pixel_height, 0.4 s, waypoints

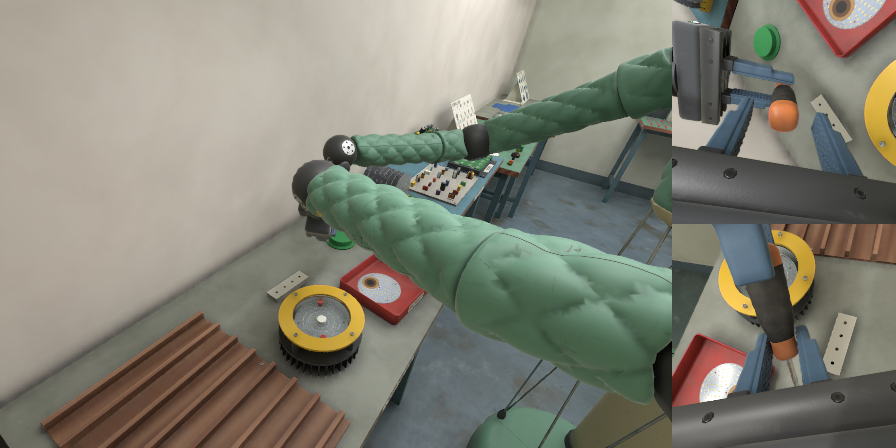R 21 472 715, -9 71 -70, -99 0 13, 25. L 15 418 662, 9 75 65, -10 66 -74, 59. Base. Camera 658, 5 53 84, 100 -9 0

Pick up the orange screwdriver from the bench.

R325229186499500499494 L325228203500500500500 B500500501
